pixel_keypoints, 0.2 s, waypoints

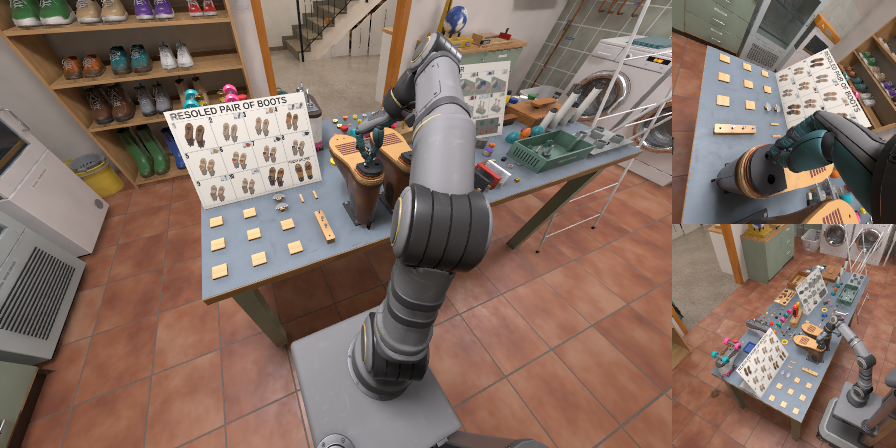R 80 -160 541, 8 69 72, -91 -24 33, 0, tips 13 37 104, 20 41 105, 5 42 105. Base. Head -22 50. Camera 553, 0 -64 -77

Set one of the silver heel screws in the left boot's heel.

R535322497537402501529400500t500501500i500499500m500500500 B500500500 E500500
